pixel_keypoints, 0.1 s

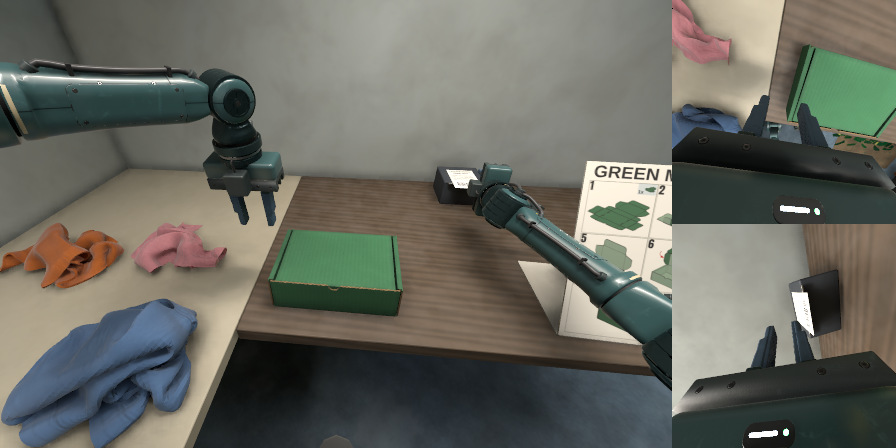R 365 -114 710, 24 -41 88, -4 90 43, 22. L -143 -12 515, 2 76 65, 100 5 -9, 40. Base. Head 0 36. Camera 454, 0 -81 -59

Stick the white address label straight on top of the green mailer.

R655455502 L405399500 B500500500
